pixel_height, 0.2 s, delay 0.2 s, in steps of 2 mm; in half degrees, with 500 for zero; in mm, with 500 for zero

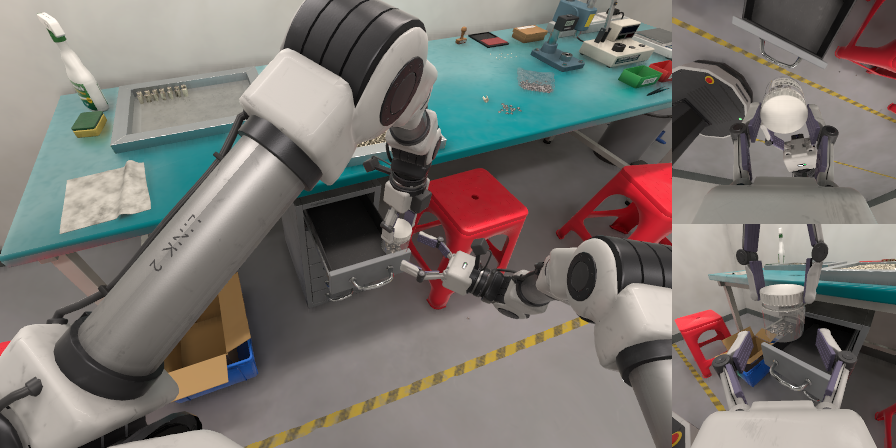R 168 596 458, -85 0 53, 53 0 85, 81. L 133 546 480, 0 100 0, 76 0 65, 56. Camera 1327, 0 74 67, 100 0 0

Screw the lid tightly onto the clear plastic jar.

R391240365501500500495 L397227390500500500490
